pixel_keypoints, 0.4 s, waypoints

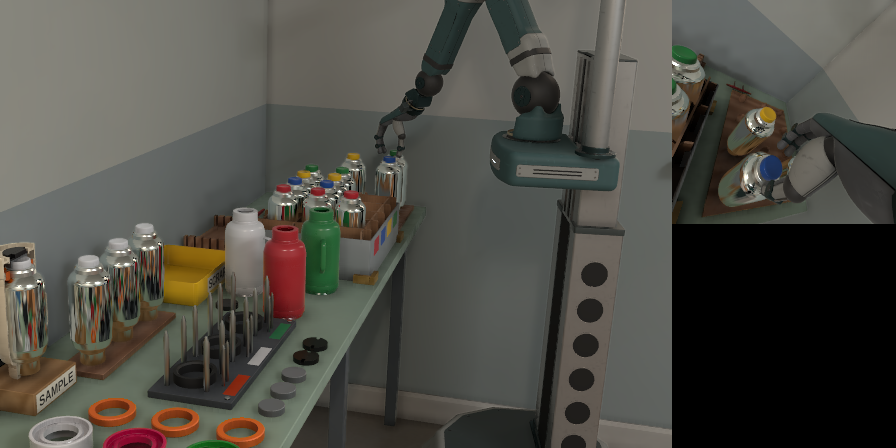R 155 -208 2483, -4 96 28, -67 -24 70, 50, tips 15 14 125, 24 80 126, 6 79 125. Base. Camera 689, 4 -96 -27

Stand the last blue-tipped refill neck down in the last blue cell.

R555336502559401504545395500t500507500i500490500m500491500 B500500500
